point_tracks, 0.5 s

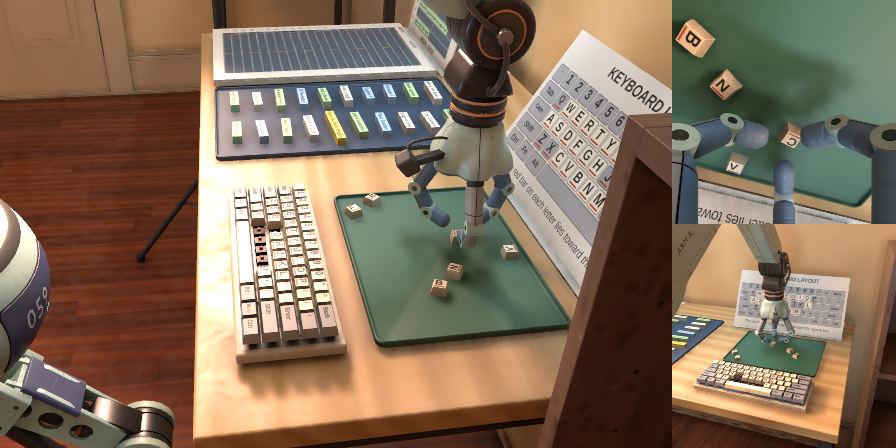R 151 8 821, -1 84 55, 0 -55 84, 30, tips 0 -23 133, 20 12 133, -20 11 133. Base. Camera 480, 1 -83 -55
0: (471.9, 140.0, 0.755)
1: (462.7, 241.3, 0.800)
2: (456.4, 218.4, 0.842)
3: (0.000, -0.023, 0.133)
4: (0.020, 0.012, 0.133)
5: (-0.020, 0.011, 0.133)
base: (0.000, 0.000, 0.000)

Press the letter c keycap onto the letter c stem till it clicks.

0: (470.2, 149.1, 0.761)
1: (460.9, 246.5, 0.811)
2: (455.9, 228.3, 0.843)
3: (0.000, -0.018, 0.133)
4: (0.016, 0.009, 0.133)
5: (-0.015, 0.008, 0.133)
